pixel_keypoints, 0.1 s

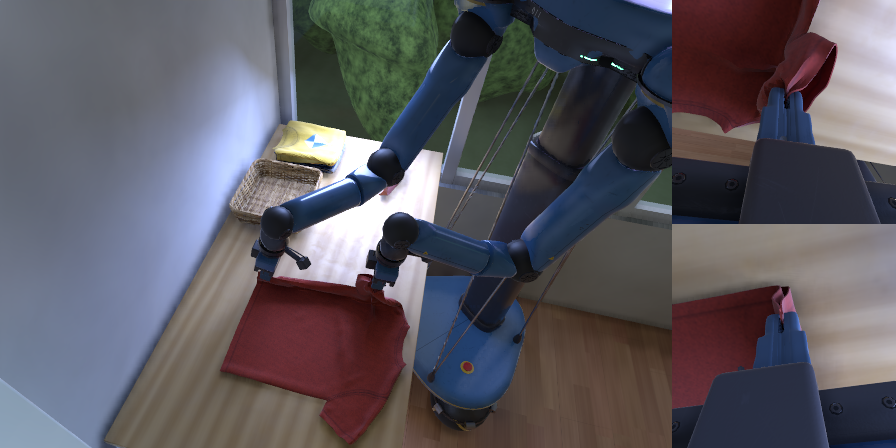R -182 132 1183, -23 60 77, 25 -73 64, 3. L 104 145 1110, -13 59 80, 15 -78 60, 3. Base. Camera 1036, 3 -66 -75

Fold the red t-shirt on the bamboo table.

R436542492428581496430574492 L552565482539595484538604488 B500500500
